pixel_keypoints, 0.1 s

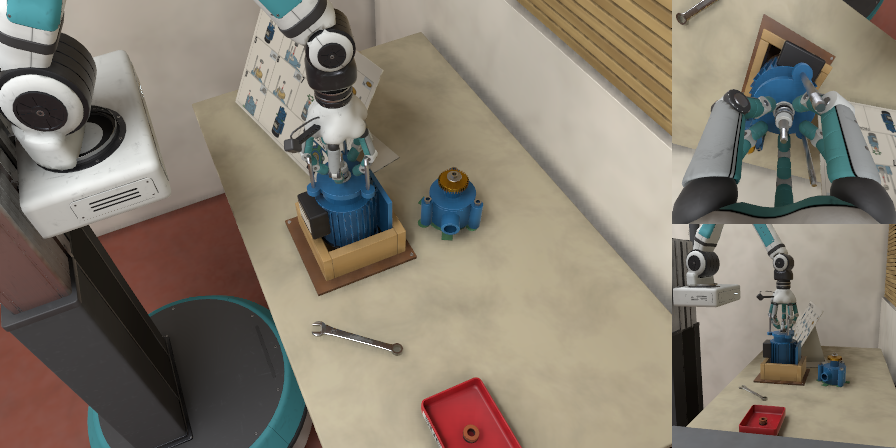R 8 -106 1037, 8 62 78, 12 -78 61, 41, tips 0 -29 147, 28 -9 147, 17 23 147, -17 23 147, -29 -9 147. Base. Camera 973, -8 -62 -78

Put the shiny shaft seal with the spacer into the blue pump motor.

R497320484500420484505380488t500500500i499500500m500500500r500500500l501499500
